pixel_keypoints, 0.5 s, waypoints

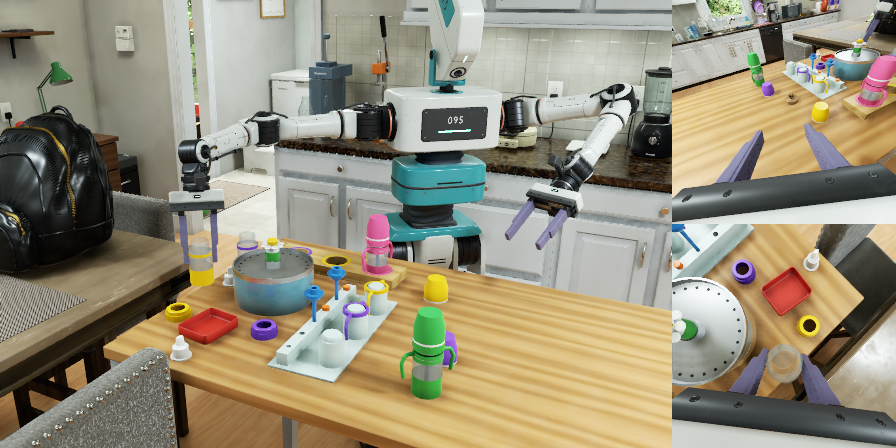R -332 84 1568, 4 100 9, -98 6 -18, 56. L 464 36 1570, -64 69 -35, -66 -25 71, 75. Base. Camera 715, 0 -94 -33

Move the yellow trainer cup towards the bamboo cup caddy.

R383430459401504458372507459 L711471500670513500703528500 B501500500
